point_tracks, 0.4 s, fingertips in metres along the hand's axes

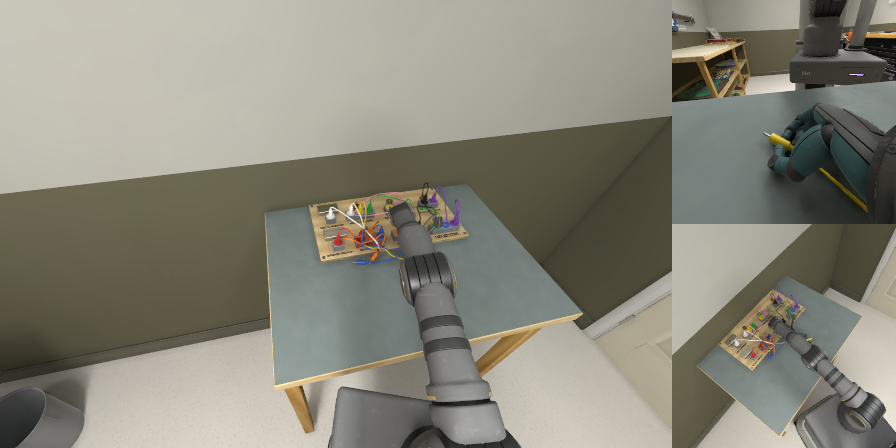R 294 161 763, 70 63 35, -29 68 -67, 2, tips 16 28 89, 16 48 90, 5 38 58. Base. Camera 655, 0 -70 -71
0: (415.3, 255.6, 0.722)
1: (441.1, 277.8, 0.771)
2: (440.9, 284.4, 0.756)
3 thumb: (0.016, 0.028, 0.089)
4 index: (0.016, 0.048, 0.090)
5 middle: (0.005, 0.038, 0.058)
base: (0.000, 0.000, 0.000)

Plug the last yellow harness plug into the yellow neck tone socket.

0: (416.5, 252.3, 0.713)
1: (442.5, 275.2, 0.762)
2: (442.4, 281.2, 0.748)
3 thumb: (0.015, 0.035, 0.086)
4 index: (0.017, 0.041, 0.086)
5 middle: (0.005, 0.038, 0.056)
